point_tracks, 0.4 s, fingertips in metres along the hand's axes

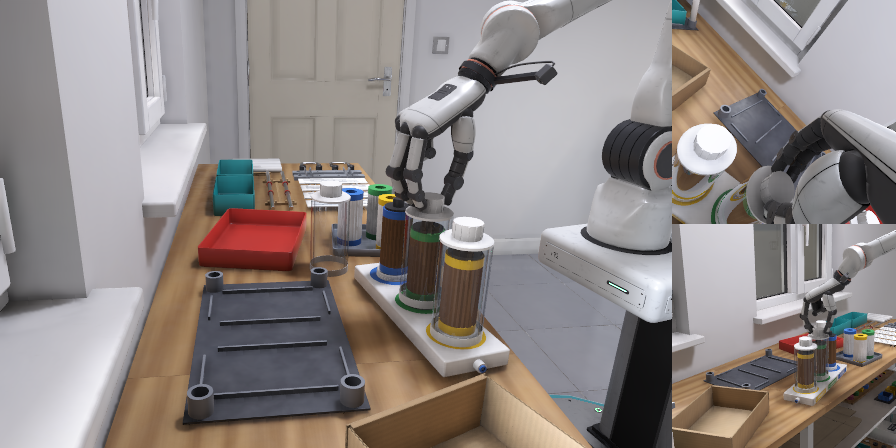R 158 -47 917, -3 94 35, -92 11 -38, 34, tips 22 38 176, 34 93 178, 9 93 178, -14 61 80, -31 59 72. Base. Camera 484, 3 -94 -33
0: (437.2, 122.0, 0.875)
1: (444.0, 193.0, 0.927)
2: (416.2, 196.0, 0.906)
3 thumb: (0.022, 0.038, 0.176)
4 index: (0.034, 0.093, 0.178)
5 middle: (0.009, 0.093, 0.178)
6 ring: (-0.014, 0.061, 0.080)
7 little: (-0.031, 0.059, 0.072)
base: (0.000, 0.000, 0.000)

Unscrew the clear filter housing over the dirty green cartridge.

0: (436.9, 122.2, 0.875)
1: (438.1, 192.8, 0.929)
2: (423.3, 197.0, 0.904)
3 thumb: (0.024, 0.077, 0.163)
4 index: (0.031, 0.073, 0.172)
5 middle: (0.009, 0.074, 0.170)
6 ring: (-0.014, 0.062, 0.079)
7 little: (-0.030, 0.059, 0.072)
